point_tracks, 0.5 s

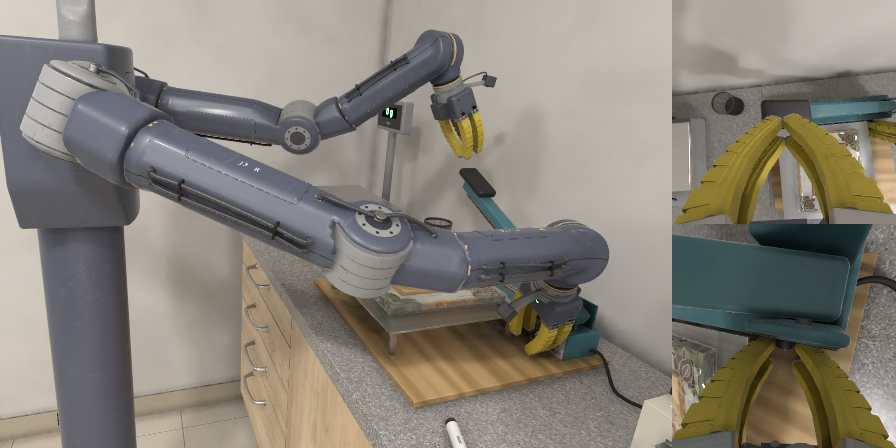R 363 214 907, 0 73 68, 31 65 -69, 25. L 306 -161 1104, 40 81 44, 37 30 -88, 0. Camera 479, 7 -95 -29
0: (547.2, 297.3, 0.825)
1: (521.2, 327.6, 0.922)
2: (535.2, 347.0, 0.891)
10: (453.4, 104.5, 1.051)
11: (471.4, 153.1, 1.095)
12: (466.0, 151.6, 1.112)

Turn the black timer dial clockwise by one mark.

0: (542.6, 292.5, 0.835)
1: (521.0, 329.2, 0.924)
2: (535.9, 346.6, 0.891)
10: (453.3, 104.5, 1.051)
11: (471.3, 153.1, 1.095)
12: (466.0, 151.7, 1.113)
